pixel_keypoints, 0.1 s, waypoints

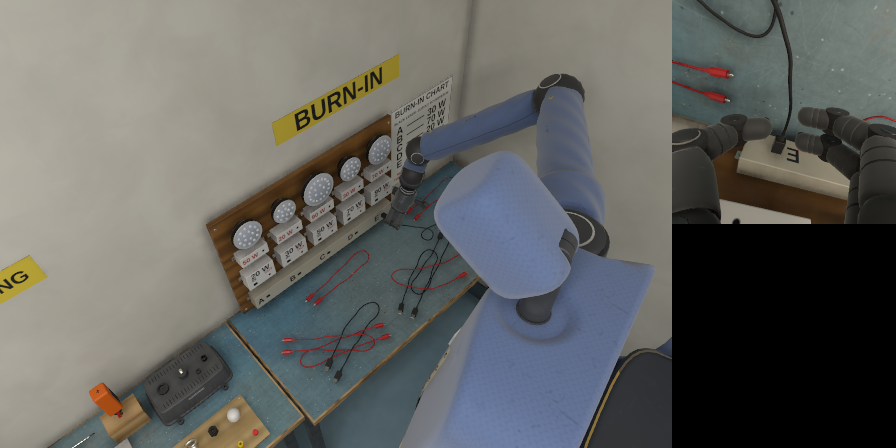R 233 -22 1814, -7 54 84, -55 68 -49, 25, tips 0 -24 159, 15 23 160, -15 23 160. Base. Camera 1424, -8 -68 -73

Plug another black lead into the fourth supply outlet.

R591453486583476487582494480t500500500i500500500 B500500500
